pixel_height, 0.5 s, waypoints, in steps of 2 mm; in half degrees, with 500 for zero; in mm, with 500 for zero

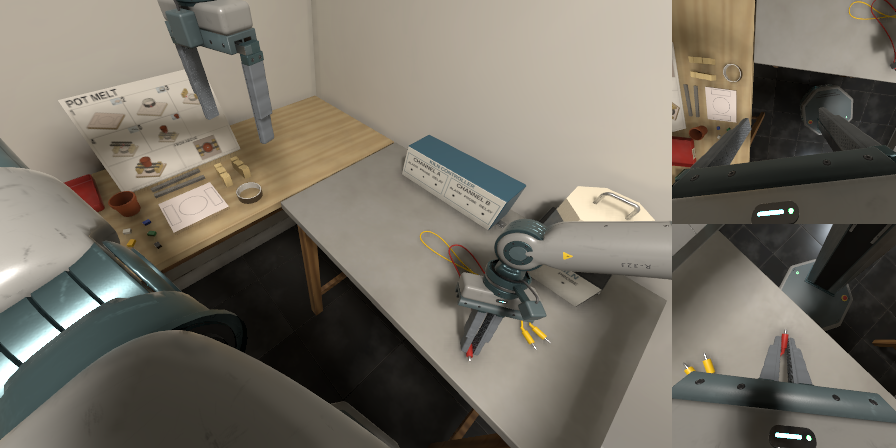R 284 602 181, -9 94 -33, -96 0 26, 12. L -171 238 438, 0 100 0, 82 0 -57, 128. Camera 1482, 0 76 65, 100 0 0

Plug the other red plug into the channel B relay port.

R478309469500444500488 L236121622
